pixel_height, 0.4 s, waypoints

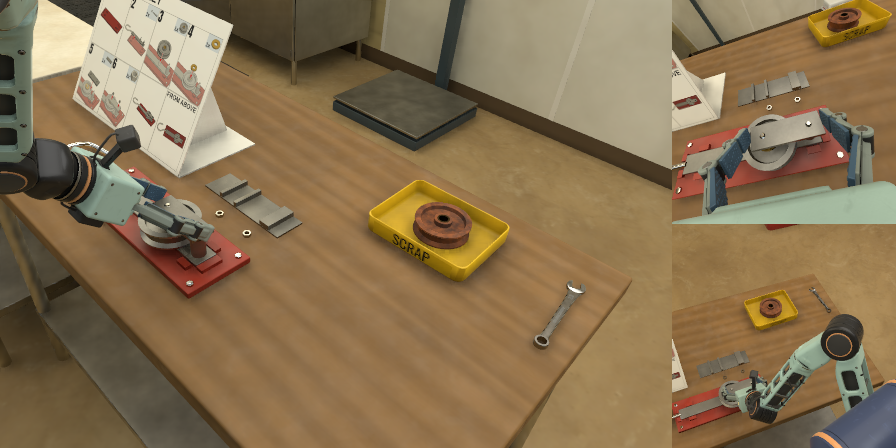R -207 538 668, 50 68 54, 72 2 -69, 114. Base. Camera 619, 4 63 77, 100 -6 0

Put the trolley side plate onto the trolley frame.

R179215073500500500491
